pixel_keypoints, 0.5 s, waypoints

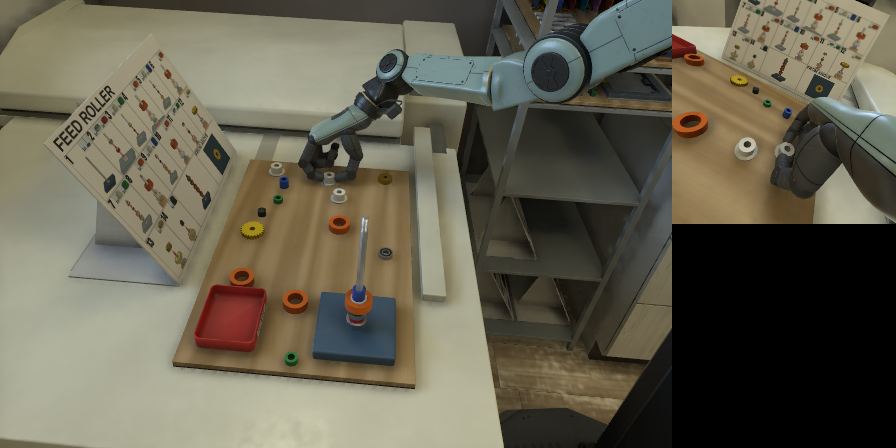R -16 -89 1127, -7 91 40, -100 -7 -2, 8, tips 23 36 128, 24 74 131, 8 53 83, -13 48 74. Base. Camera 663, 3 -77 -64

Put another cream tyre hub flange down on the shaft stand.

R495340487496425488487424488t500507498i501492497m500501494r500501495 B500500500
